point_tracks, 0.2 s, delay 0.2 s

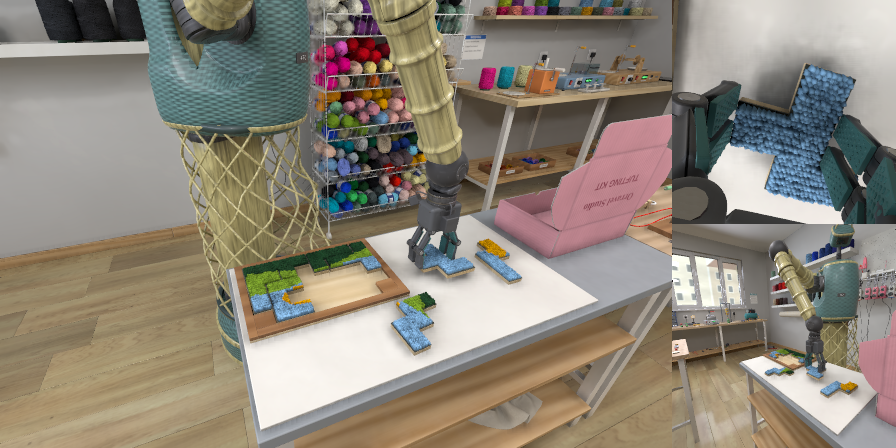R 235 76 828, 1 86 51, 93 -19 31, 78. Camera 537, -1 -86 -51
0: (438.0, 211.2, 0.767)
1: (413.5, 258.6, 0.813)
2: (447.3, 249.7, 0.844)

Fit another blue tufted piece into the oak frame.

0: (434.7, 200.8, 0.749)
1: (410.1, 246.8, 0.806)
2: (445.1, 244.2, 0.814)
